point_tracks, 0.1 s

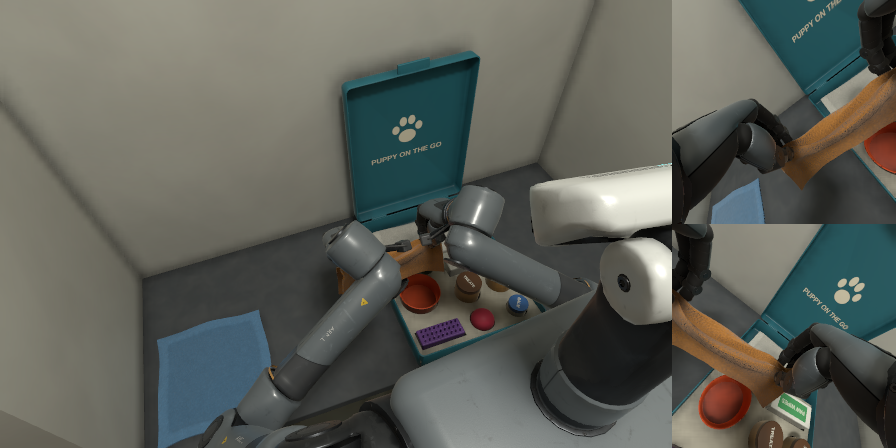R 201 34 915, 9 65 76, -30 -71 64, 4, tips 18 39 122, 25 60 124, 6 60 124, -14 43 56. L 29 83 892, 9 64 76, 31 71 -63, 3, tips 18 -40 122, 25 -60 124, 6 -58 124, -14 -43 56. Base. Camera 930, -9 -64 -76
0: (434.3, 200.2, 0.825)
1: (432.0, 243.1, 0.908)
2: (427.0, 234.8, 0.923)
3: (0.018, 0.039, 0.122)
4: (0.025, 0.060, 0.124)
5: (0.006, 0.060, 0.124)
6: (-0.014, 0.043, 0.056)
10: (345.1, 226.5, 0.800)
11: (351.0, 267.4, 0.885)
12: (347.3, 258.9, 0.899)
13: (0.018, -0.040, 0.122)
14: (0.025, -0.060, 0.124)
15: (0.006, -0.058, 0.124)
16: (-0.014, -0.043, 0.056)
base: (0.000, 0.000, 0.000)

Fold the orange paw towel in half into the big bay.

0: (447.5, 195.8, 0.830)
1: (443.7, 238.1, 0.915)
2: (439.4, 231.3, 0.927)
3: (0.020, 0.058, 0.113)
4: (0.024, 0.048, 0.120)
5: (0.006, 0.048, 0.118)
6: (-0.013, 0.043, 0.056)
10: (359.6, 221.9, 0.805)
11: (363.8, 262.5, 0.890)
12: (360.5, 255.1, 0.903)
13: (0.020, -0.060, 0.114)
14: (0.024, -0.047, 0.119)
15: (0.006, -0.048, 0.119)
16: (-0.013, -0.043, 0.057)
